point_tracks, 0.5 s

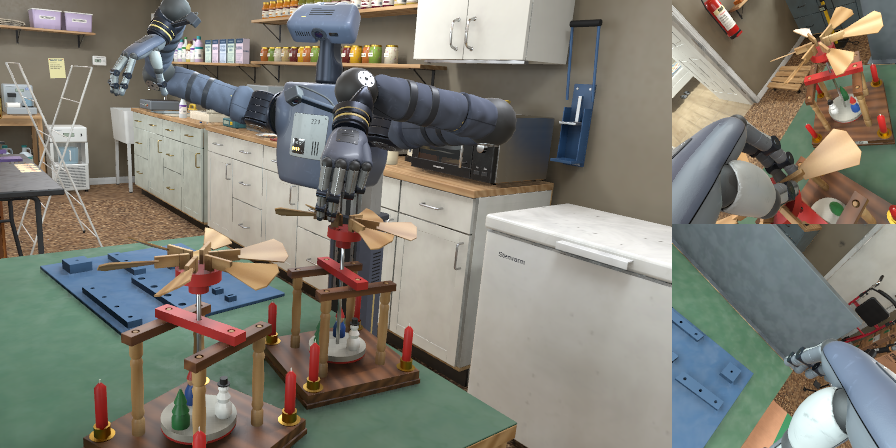R -463 -319 1392, -5 97 24, -66 15 -74, 96, tips 15 -12 123, 21 106 124, 4 106 125, -13 107 122, -28 104 102. L -14 -20 904, -16 97 17, 2 -17 99, 0, tips 15 -40 124, 23 -55 125, 6 -55 125, -10 -43 56, -22 -42 51. Base. Camera 466, 5 -97 -24
0: (140.4, 37.3, 1.363)
1: (163.0, 90.2, 1.435)
2: (119.3, 89.2, 1.350)
3: (0.015, -0.012, 0.123)
4: (0.021, 0.106, 0.124)
5: (0.004, 0.106, 0.125)
6: (-0.013, 0.107, 0.122)
7: (-0.028, 0.104, 0.102)
10: (338.4, 133.4, 0.884)
11: (326.1, 209.5, 0.914)
12: (325.6, 211.4, 0.894)
13: (0.015, -0.040, 0.124)
14: (0.023, -0.055, 0.125)
15: (0.006, -0.055, 0.125)
16: (-0.010, -0.043, 0.056)
17: (-0.022, -0.042, 0.051)
base: (0.000, 0.000, 0.000)

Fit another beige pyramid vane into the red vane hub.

0: (140.4, 37.3, 1.363)
1: (162.9, 90.2, 1.435)
2: (119.2, 89.2, 1.350)
10: (338.1, 137.5, 0.884)
11: (325.5, 213.3, 0.915)
12: (325.1, 215.3, 0.895)
13: (0.016, -0.054, 0.119)
14: (0.022, -0.049, 0.122)
15: (0.006, -0.047, 0.122)
16: (-0.011, -0.043, 0.056)
17: (-0.021, -0.041, 0.051)
